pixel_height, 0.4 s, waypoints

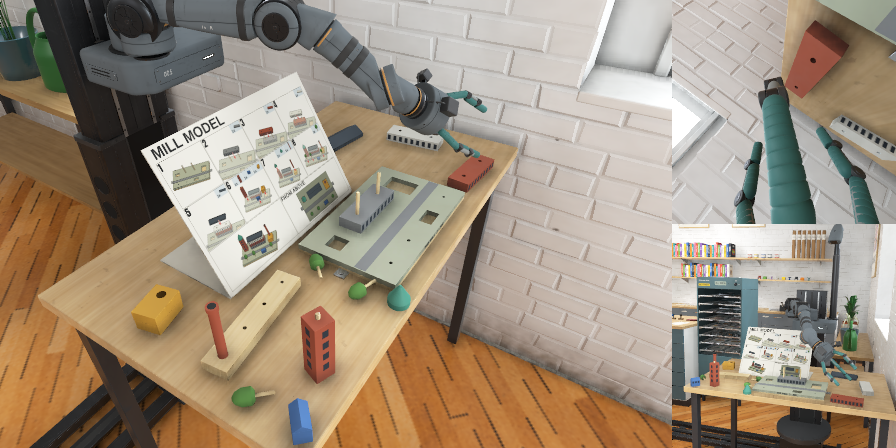R 315 534 1042, 74 54 40, -48 84 -26, 111. Base. Camera 650, 0 61 79, 100 0 0

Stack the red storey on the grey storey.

R482141092499506498500
